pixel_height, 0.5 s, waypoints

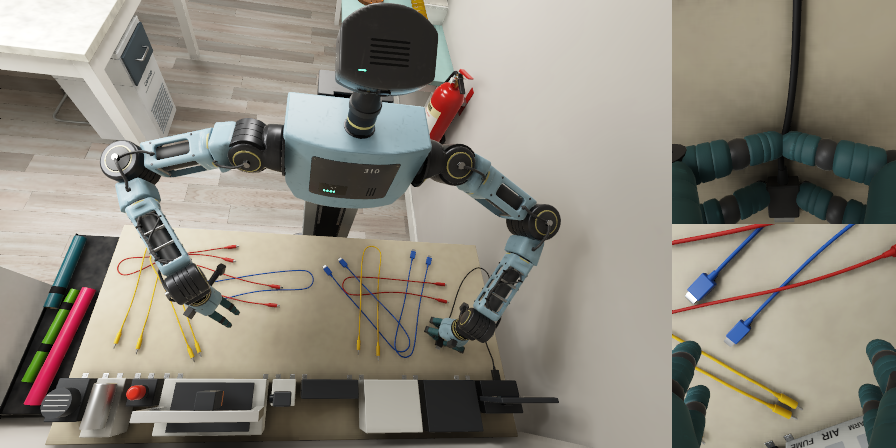R -228 883 181, 0 100 0, 90 0 -44, 112, tips 19 -66 131, 19 66 131, -19 66 131, -19 -66 131. L 469 993 131, 0 100 0, 87 0 -48, 0, tips 19 5 108, 19 -7 108, -19 -16 107, -19 15 107. Base. Camera 984, 11 88 46, 99 -13 0

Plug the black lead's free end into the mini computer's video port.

R211306101t500500500i500500500m500500500r500500500 L450336053499473499500t500490492i500515487m500517488r500483488
